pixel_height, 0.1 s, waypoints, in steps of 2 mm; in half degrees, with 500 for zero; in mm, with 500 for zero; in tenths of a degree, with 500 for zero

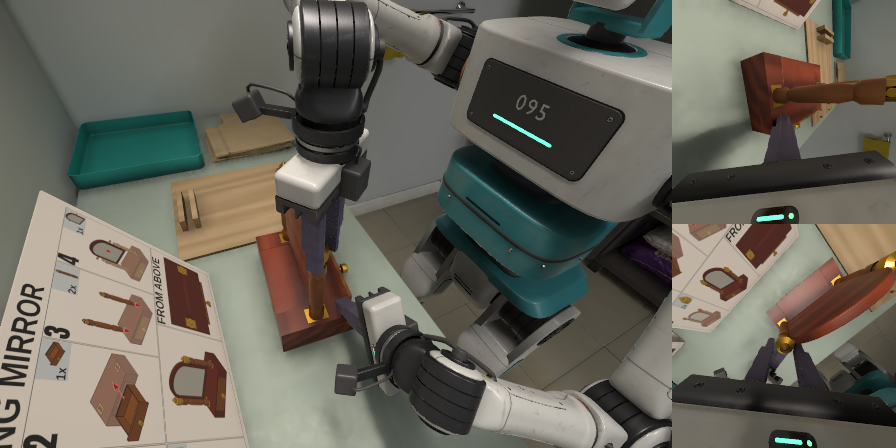R -1 331 280, 0 100 0, 43 0 90, 36. L 42 488 292, -34 60 72, -25 -80 54, 0. Base. Camera 1367, 4 70 71, 100 -6 0

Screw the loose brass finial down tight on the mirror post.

R320252518500507500488 L343307434498500498500 B499500500
